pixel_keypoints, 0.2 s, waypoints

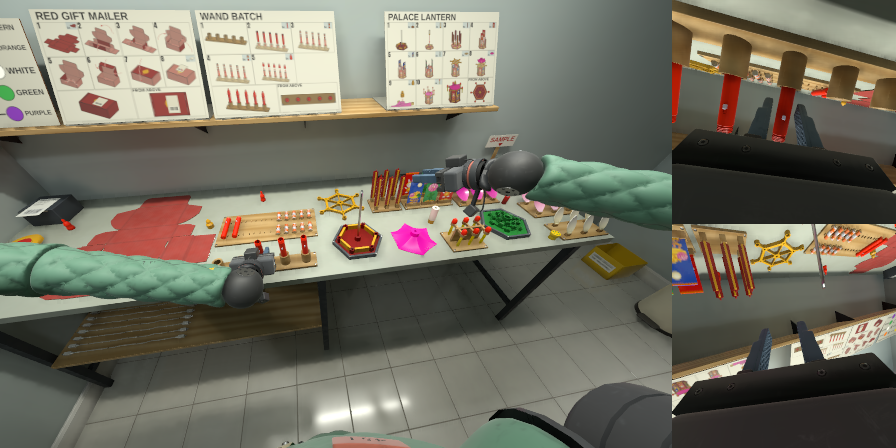R 238 -132 616, -57 -15 81, -78 42 -47, 36. L -238 87 703, -14 -27 95, -99 10 -12, 32. Base. Camera 613, 0 -75 -67

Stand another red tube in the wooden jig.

R630425500 L414560481 B500500500
